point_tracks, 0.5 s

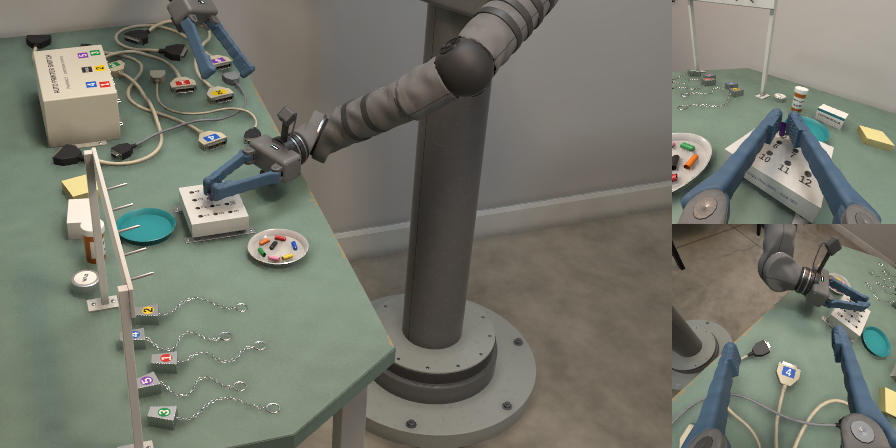R -208 -296 2152, 50 86 -12, -45 13 -88, 124. L -211 -62 1941, -72 40 -56, -69 -45 57, 7. Camera 1128, 3 -82 -57
0: (196.6, 17.0, 2.167)
1: (246.2, 68.7, 2.215)
2: (205.8, 69.7, 2.089)
10: (265.7, 161.6, 2.008)
11: (208.4, 183.9, 1.948)
12: (218.0, 190.5, 1.933)

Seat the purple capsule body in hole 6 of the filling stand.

0: (196.5, 17.0, 2.167)
1: (246.2, 68.7, 2.215)
2: (205.8, 69.7, 2.089)
10: (266.8, 165.6, 2.014)
11: (209.5, 187.7, 1.954)
12: (219.7, 194.7, 1.938)
